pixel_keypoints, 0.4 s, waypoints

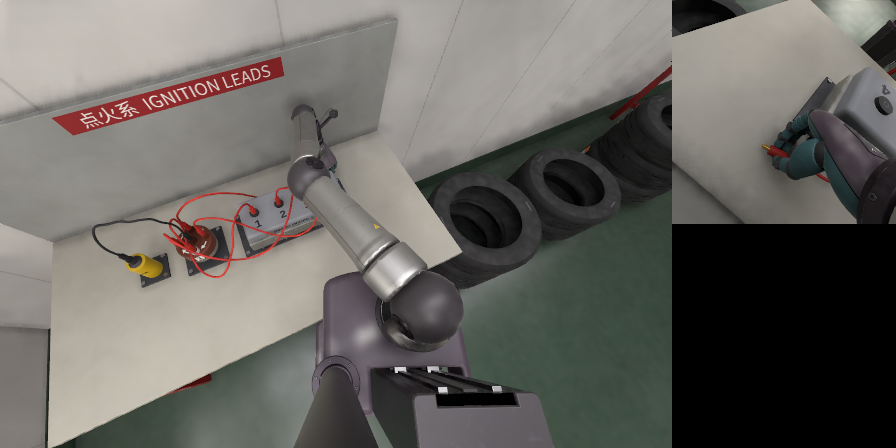R -31 -232 1017, -3 15 99, 59 80 -10, 10, tips 15 31 125, 24 55 125, 6 56 125, -10 41 62, -21 40 56. Base. Camera 837, 0 -43 -90

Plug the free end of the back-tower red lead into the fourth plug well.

R491385472490402475493408476t500510498i499495498m500496499r500500500l500500500 B500500500
